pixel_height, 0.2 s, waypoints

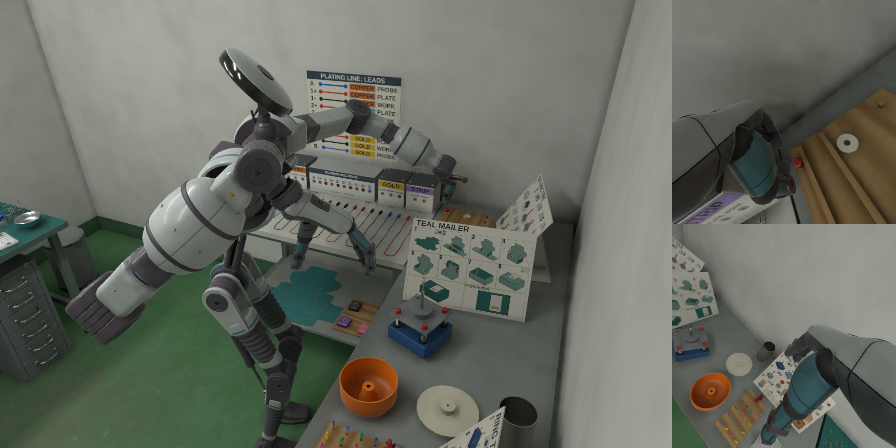R -28 553 789, 1 100 0, 99 -1 -11, 119, tips 21 -14 152, 30 130 154, 6 130 155. L 489 1064 2003, -10 99 4, -44 0 -90, 14, tips 24 -34 133, 26 -82 135, 9 -55 92. Base. Camera 1127, -2 51 86, 100 3 0

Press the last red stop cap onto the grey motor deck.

R330262574t500500500i500500500m500500500 L446203049500500499501t500500500i500501500m500500499 B500500500
